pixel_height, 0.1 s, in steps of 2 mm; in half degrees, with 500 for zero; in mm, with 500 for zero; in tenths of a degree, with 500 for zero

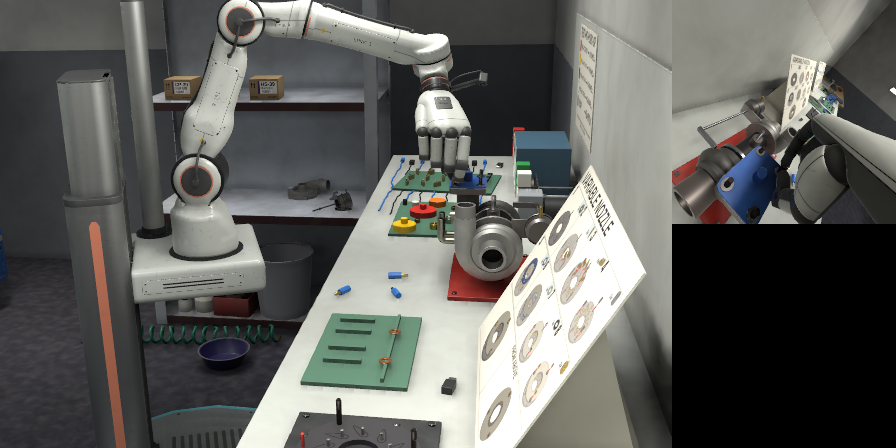R 232 436 1664, 0 100 -6, 8 -6 -100, 0, tips 23 51 154, 26 80 157, 9 64 89, -14 61 80, -31 59 72. Base. Camera 1450, -1 30 95, 100 3 0

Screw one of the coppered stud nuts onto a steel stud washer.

R452182507500500500502t500498500i500500500m500500501r500500500l501500500 B500500500
